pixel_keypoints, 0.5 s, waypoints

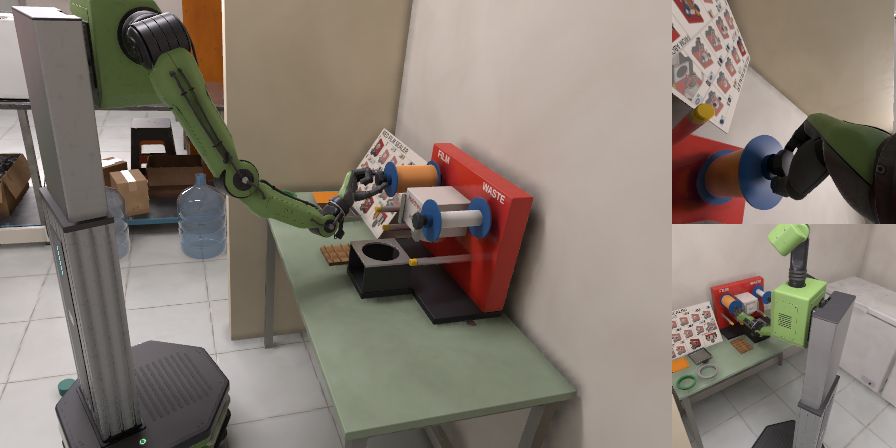R 131 -129 1426, 96 -27 -4, -20 -81 55, 16, tips 16 25 124, 16 69 125, 6 44 71, -10 40 63. Base. Camera 775, 8 -89 -44

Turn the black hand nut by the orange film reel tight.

R503441486545437504543428496t503533488i505469488m500500494r500500495
